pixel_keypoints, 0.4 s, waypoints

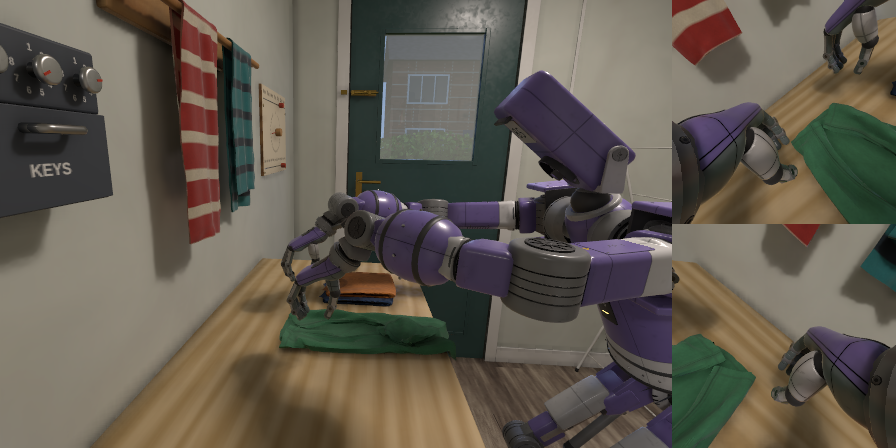R -96 141 963, -7 99 12, -98 -5 -17, 28, tips 15 26 125, 21 68 125, 4 68 125, -13 69 121. L -42 184 754, -3 96 29, 96 11 -26, 34, tips 15 -22 124, 21 -72 125, 4 -71 125, -13 -72 122. Base. Camera 449, 2 -98 -21

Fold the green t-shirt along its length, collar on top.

R467511500475576501454576500t500500500i500499500m500500500r500500500 L461552498475634498448627496t500501500i500500500m500500500r500500500
